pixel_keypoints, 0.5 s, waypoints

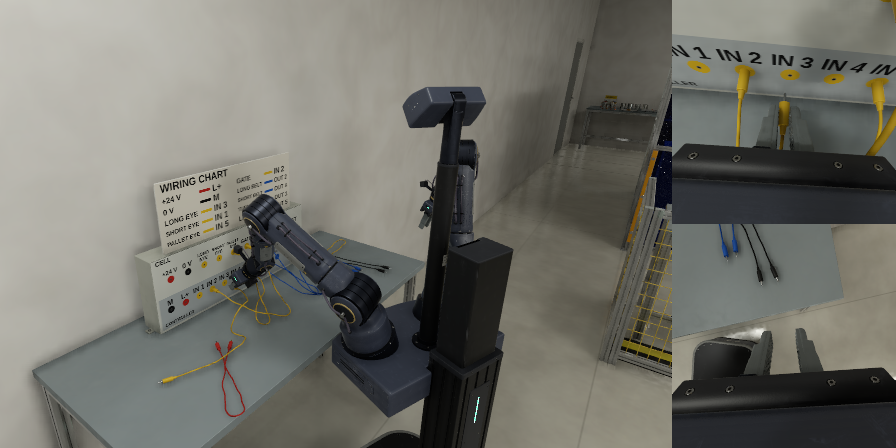R 360 2 1754, -29 76 58, 69 -25 68, 26. L -376 228 1594, -59 50 64, 58 -28 76, 12. Base. Camera 890, 2 -93 -37

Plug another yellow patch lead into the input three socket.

R599465500583501500590497500 L409566511397586508393589514 B500500500
